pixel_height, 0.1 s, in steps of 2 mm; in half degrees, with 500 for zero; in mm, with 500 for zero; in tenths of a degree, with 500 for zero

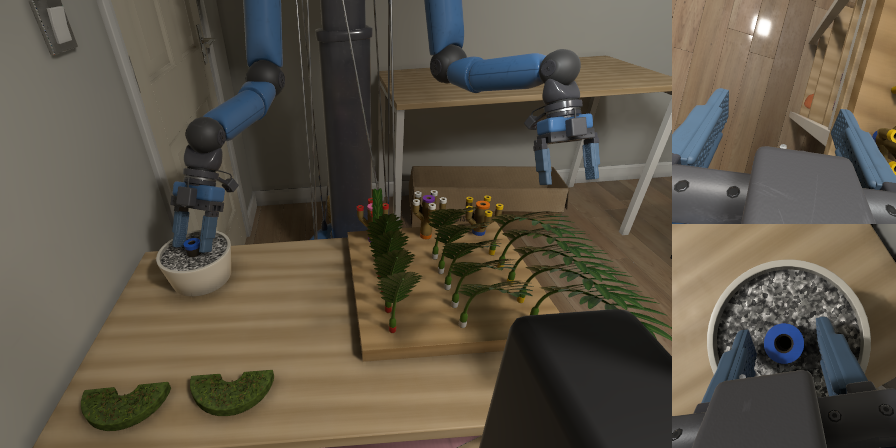R -323 474 678, -19 85 -50, -94 0 34, 56. L 467 408 767, 7 87 -49, -99 0 -14, 94. Base. Camera 1264, -3 55 84, 100 6 0

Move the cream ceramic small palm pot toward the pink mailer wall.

R191242395500500500460 L568175428 B500500500
